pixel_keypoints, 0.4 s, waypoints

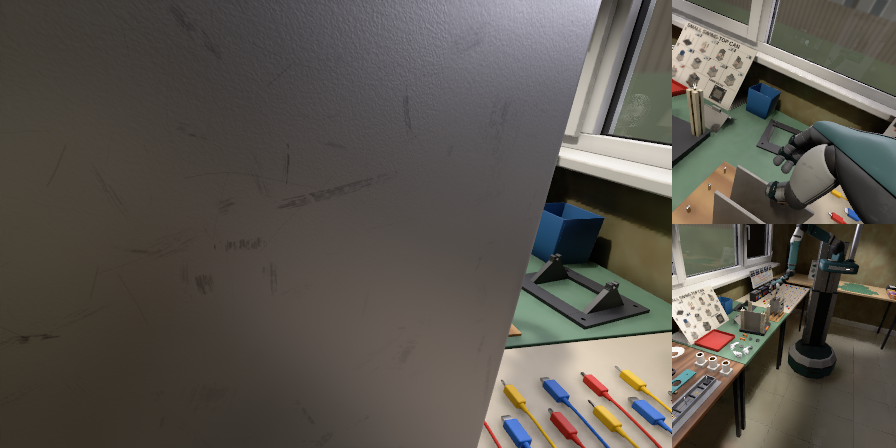R 253 -11 603, -12 74 66, 98 -3 21, 22, tips 15 28 124, 24 65 126, 6 65 125. Base. Camera 1095, 5 -93 -36

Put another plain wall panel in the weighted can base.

R674450527631533523656531523t500500500i500501499m500501500 B500500500
